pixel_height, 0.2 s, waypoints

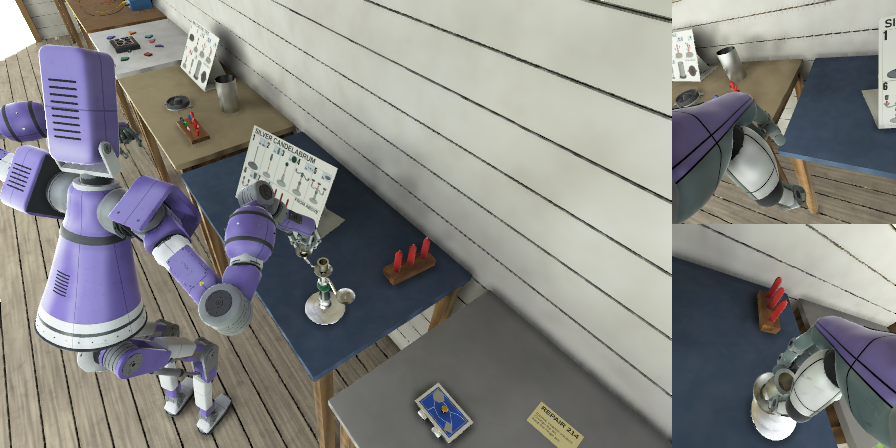R -100 832 776, 0 100 1, 100 0 2, 22, tips 15 28 124, 24 65 126, 6 65 125, -10 43 56. L -730 782 1195, 32 94 -11, -35 1 -94, 37, tips 15 -11 124, 15 -82 125, 6 -44 74, -10 -40 66. Base. Camera 1035, -1 70 72, 100 1 0

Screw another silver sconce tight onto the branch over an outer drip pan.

R303243202499539500485t503522493i498487496m500490496r500500500 L132148252t500500500i500500500m500500500r500499499 B500500500
